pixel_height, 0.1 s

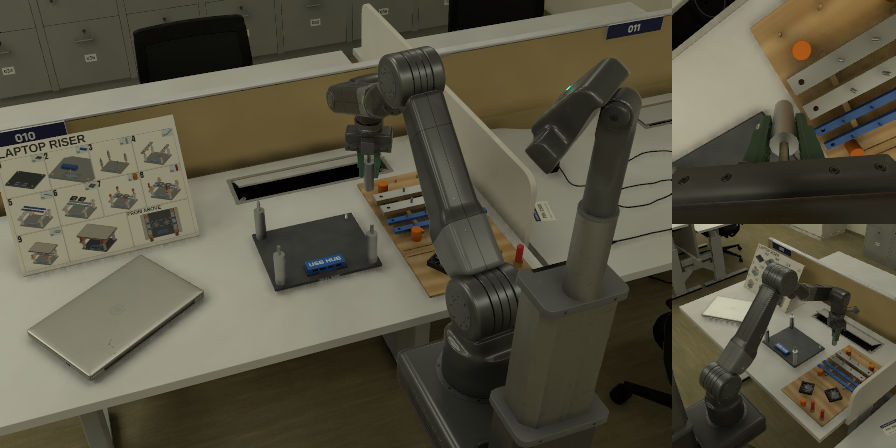R 60 1095 1641, 0 100 0, 99 0 -12, 25. Base. Camera 1213, -1 61 79, 100 2 0

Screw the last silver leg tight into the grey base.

R350179118500462500491 B500500500
